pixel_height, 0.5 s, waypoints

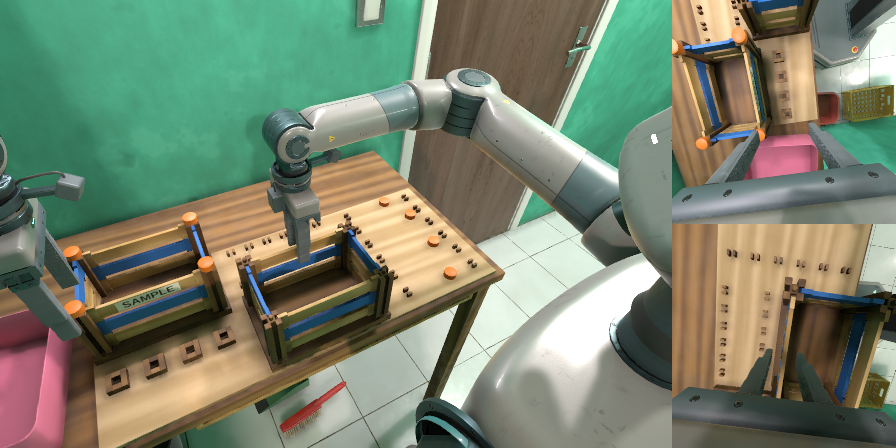R -71 577 550, 0 100 0, 45 0 -89, 43. L -388 475 337, 0 100 0, 46 0 -89, 90. Camera 713, 1 68 73, 100 -1 0

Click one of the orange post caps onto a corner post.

R325214182500505500500 L067303238
